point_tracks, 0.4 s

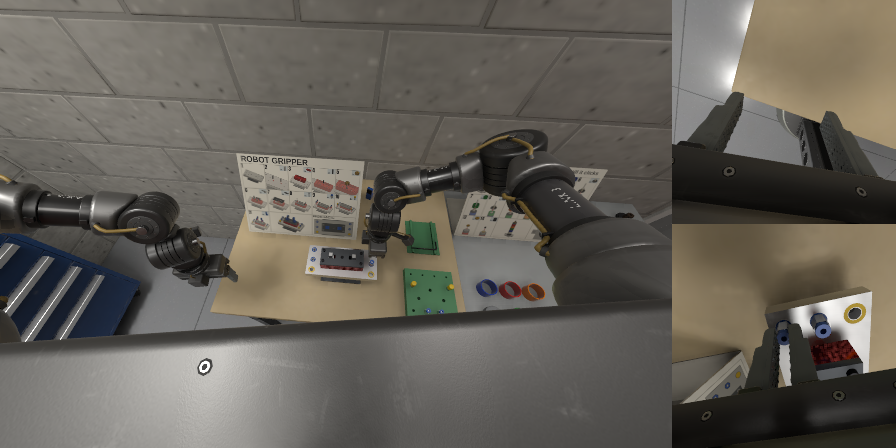R 123 90 764, 0 51 86, -8 86 -51, 11. L -334 156 653, 0 51 86, 100 -6 3, 76. Base. Camera 793, 0 -51 -86
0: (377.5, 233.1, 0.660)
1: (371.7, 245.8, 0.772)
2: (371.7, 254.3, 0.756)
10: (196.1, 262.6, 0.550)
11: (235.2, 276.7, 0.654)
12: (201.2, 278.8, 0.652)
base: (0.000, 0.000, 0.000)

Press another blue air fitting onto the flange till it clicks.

0: (377.6, 232.4, 0.657)
1: (371.9, 243.2, 0.772)
2: (371.8, 255.9, 0.749)
10: (196.0, 263.0, 0.549)
11: (235.1, 277.0, 0.654)
12: (201.1, 279.1, 0.651)
base: (0.000, 0.000, -0.001)
